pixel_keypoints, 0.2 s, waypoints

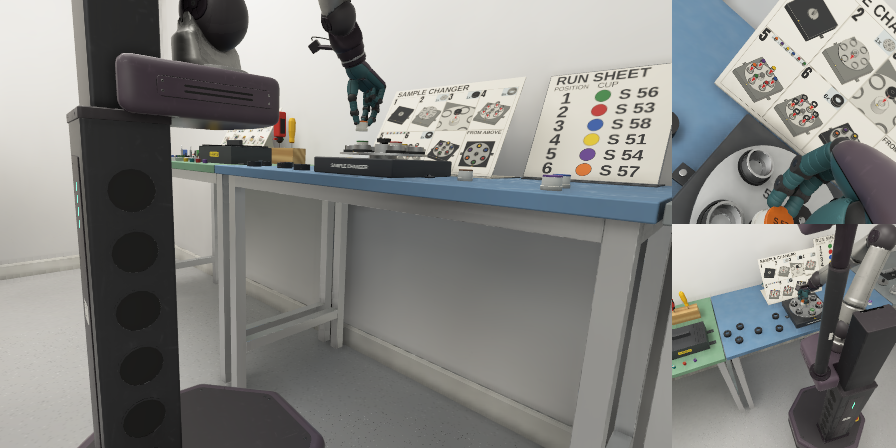R 64 -261 965, -3 99 17, 67 -10 73, 20, tips 15 29 124, 24 63 125, 6 65 125, -10 43 56, -22 42 51. Base. Camera 861, 3 -98 -17

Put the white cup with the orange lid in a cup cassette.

R518279520513352526520353515t500515496i498493498m500492497r500500500l501499501 B500500500
